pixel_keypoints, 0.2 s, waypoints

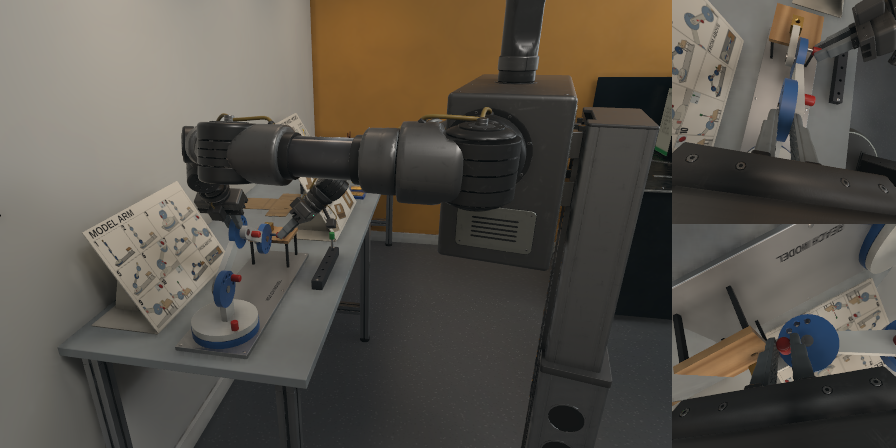R -157 30 1372, -70 69 20, -20 7 -98, 16. L -259 -2 1179, 13 54 83, 98 6 -20, 16. Base. Camera 679, -2 -93 -38

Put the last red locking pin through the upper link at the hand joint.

R473472500446513495443513506 L382454498401497500394497497 B500500500
